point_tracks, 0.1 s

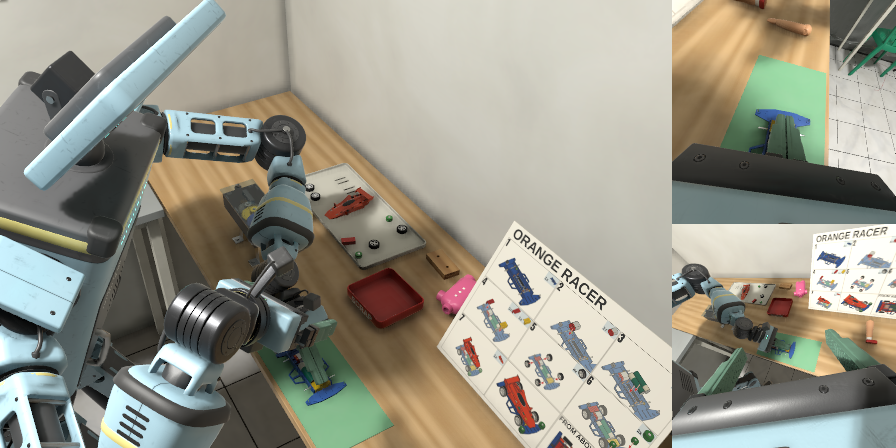R -61 116 930, 38 4 92, 85 39 -36, 110. L -30 286 1267, 42 90 -11, -85 34 -39, 0. Base. Camera 1039, -2 -78 -62
0: (247.1, 315.0, 0.819)
1: (252.8, 287.1, 0.954)
2: (330.8, 328.3, 0.907)
10: (292.9, 317.1, 1.280)
11: (314.5, 378.3, 1.263)
12: (323.7, 373.7, 1.271)
base: (0.000, 0.000, 0.000)

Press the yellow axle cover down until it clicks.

0: (249.9, 315.4, 0.820)
1: (255.1, 287.5, 0.954)
2: (333.2, 328.7, 0.907)
10: (293.9, 317.8, 1.280)
11: (314.3, 379.7, 1.262)
12: (325.8, 373.9, 1.271)
